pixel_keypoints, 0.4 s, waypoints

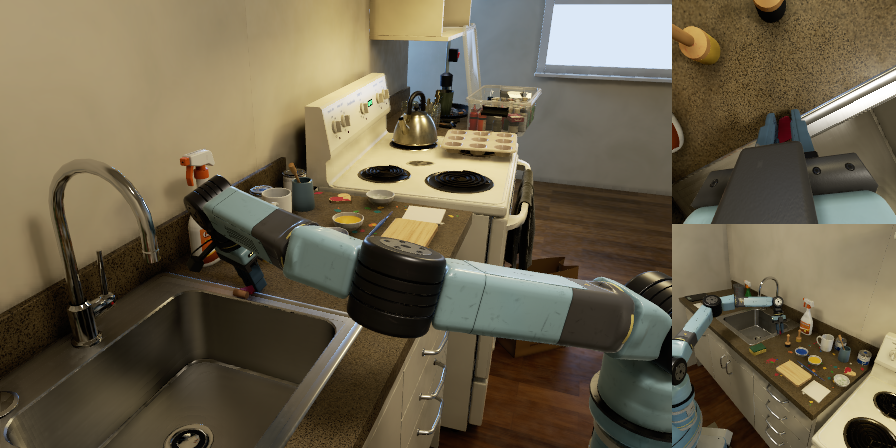R -174 124 1157, 26 73 63, 74 27 -61, 22. Camera 1507, -1 -92 -40

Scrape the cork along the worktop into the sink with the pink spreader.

R392531485411589481417594492
